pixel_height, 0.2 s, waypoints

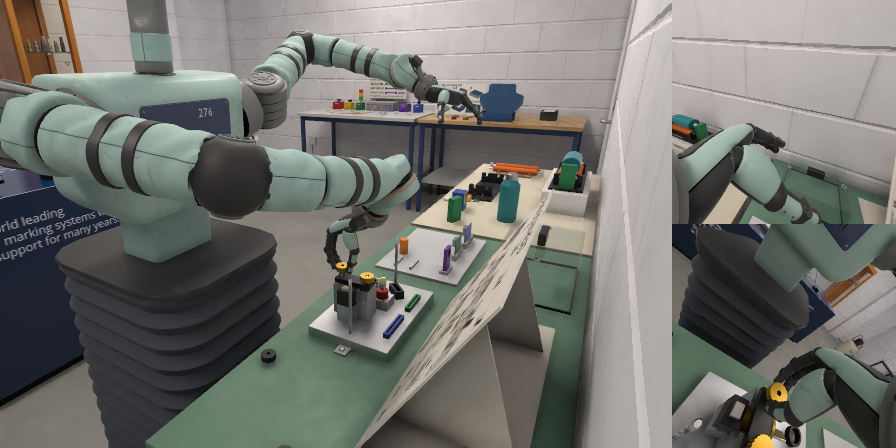R 6 355 714, -1 100 -2, -69 1 72, 19, tips 13 24 104, 20 55 105, 5 55 104. L 288 129 1009, 12 64 -76, -99 0 -15, 81, tips 13 9 104, 18 -86 105, 4 -88 105. Base. Camera 469, -1 36 93, 100 2 0

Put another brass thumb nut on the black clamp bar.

R342265113500500500485t500510498i499495499m500496499 L460118340500500500500t500500500i500498500m500500500 B500500500
